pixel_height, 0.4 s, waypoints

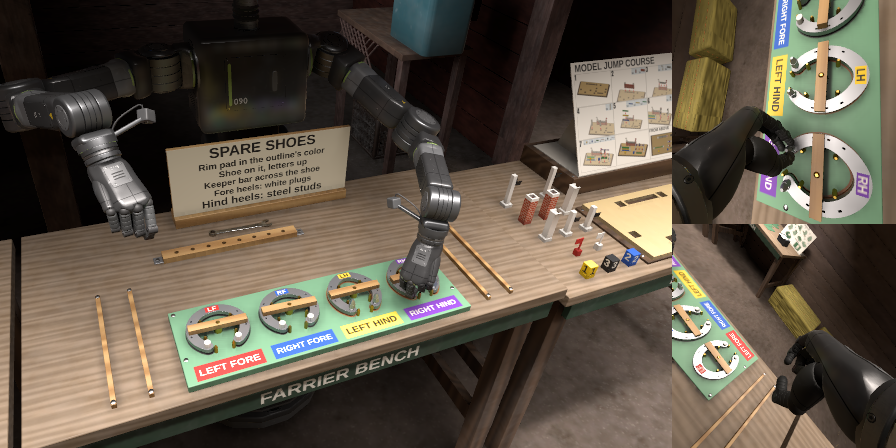R -302 620 789, 1 100 0, 70 0 -72, 10, tips 17 29 106, 17 65 108, 7 43 74, -10 40 66, -22 39 59. L 244 864 967, 18 93 33, 45 -37 81, 6, tips 15 -35 124, 24 -56 126, 6 -55 124, -10 -42 56, -22 -41 51. Base. Camera 920, 4 59 81, 100 -7 0

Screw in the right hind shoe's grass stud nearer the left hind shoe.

R139233301t500500500i500500500m500500500r500500500l500500500 L412284056500610500494t501488496i498509497m500504498r500499499l500500501 B500500500
